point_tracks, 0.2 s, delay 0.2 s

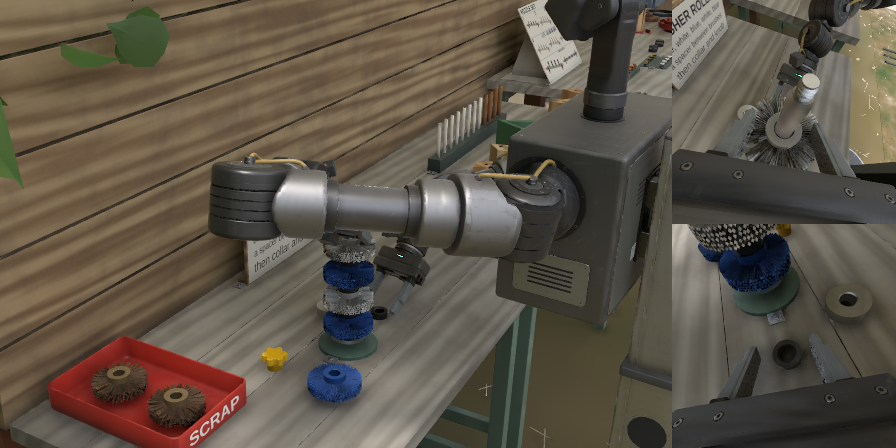R 96 169 1801, -48 83 -28, -78 -25 58, 60. L 24 20 1605, 31 31 90, 91 17 -37, 66. Camera 914, 0 -91 -41
0: (405.8, 254.9, 1.835)
1: (395.5, 308.1, 1.778)
2: (365.2, 296.6, 1.824)
10: (327.4, 213.7, 1.497)
11: (368.4, 237.6, 1.589)
12: (326.9, 229.7, 1.621)

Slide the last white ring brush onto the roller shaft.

0: (404.7, 259.5, 1.835)
1: (394.2, 312.8, 1.778)
2: (363.9, 301.0, 1.824)
10: (328.0, 213.5, 1.498)
11: (369.0, 237.5, 1.590)
12: (327.4, 229.5, 1.622)
